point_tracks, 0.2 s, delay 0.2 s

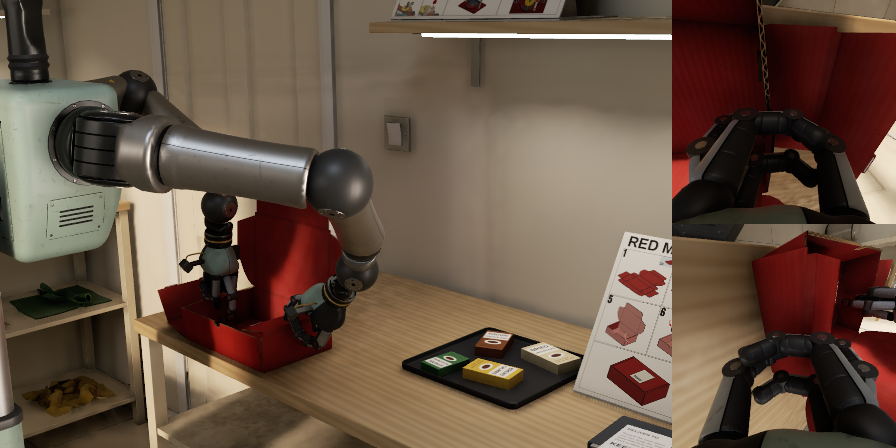R -67 217 1763, -45 58 68, -50 -79 35, 30, tips 0 1 135, 23 -22 98, 0 49 147, -23 -22 98. L -262 178 1986, -8 93 35, -65 -32 69, 32, tips 0 -1 135, 23 20 92, 0 -51 146, -23 24 92. Base. Camera 685, -3 -97 -24
0: (327.8, 302.6, 1.682)
1: (306.6, 345.7, 1.754)
2: (294.1, 324.2, 1.772)
3: (0.000, 0.001, 0.135)
4: (0.023, -0.022, 0.098)
5: (0.000, 0.049, 0.147)
6: (-0.023, -0.022, 0.098)
10: (216.8, 254.0, 1.943)
11: (208.7, 300.0, 2.004)
12: (221.8, 309.0, 1.967)
13: (0.000, -0.001, 0.135)
14: (0.023, 0.020, 0.092)
15: (0.000, -0.051, 0.146)
16: (-0.023, 0.024, 0.092)
base: (0.000, 0.000, 0.000)

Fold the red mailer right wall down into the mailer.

0: (317.2, 290.2, 1.700)
1: (307.7, 345.1, 1.752)
2: (292.2, 328.0, 1.779)
5: (0.000, 0.050, 0.146)
6: (-0.023, -0.022, 0.097)
10: (216.8, 254.3, 1.944)
11: (208.6, 300.3, 2.004)
12: (221.6, 309.2, 1.968)
15: (0.000, -0.050, 0.146)
